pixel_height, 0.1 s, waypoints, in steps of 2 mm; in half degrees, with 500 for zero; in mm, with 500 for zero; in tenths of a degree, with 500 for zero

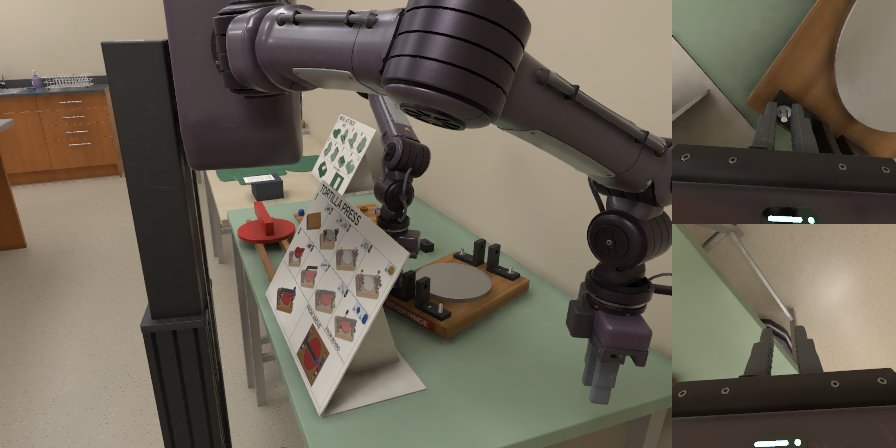R 321 428 505, -1 100 0, -19 0 -98, 22. L 112 520 960, 0 100 0, 95 0 -31, 14. Base. Camera 1396, -1 37 93, 100 2 0

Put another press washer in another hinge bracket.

R595384484500500500500 L391281438500499501508 B500500500
